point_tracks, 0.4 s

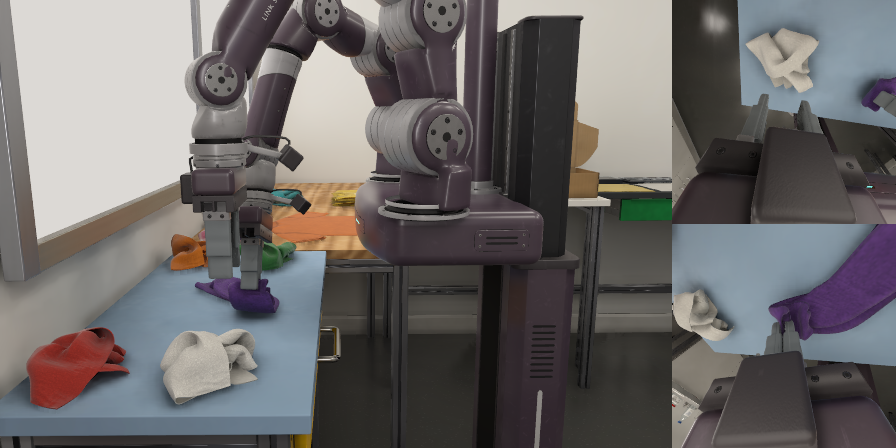R -144 99 952, -1 99 -16, 10 16 98, 6. L -141 49 715, 1 98 20, 0 -20 98, 42. Base. Camera 1136, -1 -98 -19
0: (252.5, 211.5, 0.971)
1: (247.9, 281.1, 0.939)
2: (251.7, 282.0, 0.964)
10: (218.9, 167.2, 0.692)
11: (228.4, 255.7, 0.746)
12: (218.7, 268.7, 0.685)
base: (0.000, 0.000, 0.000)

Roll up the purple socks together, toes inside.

0: (258.3, 214.5, 1.028)
1: (251.5, 274.1, 0.965)
2: (254.3, 279.1, 0.987)
10: (218.9, 167.2, 0.692)
11: (228.3, 255.6, 0.746)
12: (218.6, 268.6, 0.685)
